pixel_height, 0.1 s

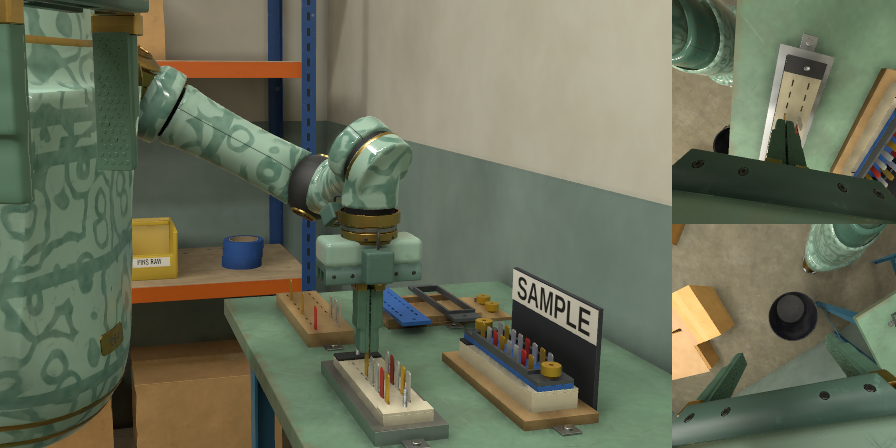R -130 47 418, 0 100 0, 14 0 99, 110. L 37 310 942, 0 100 1, 97 0 26, 0. Base. Camera 384, 0 18 98, 100 -1 0

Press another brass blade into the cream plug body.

R069159337 L367340072500500500499 B500500500
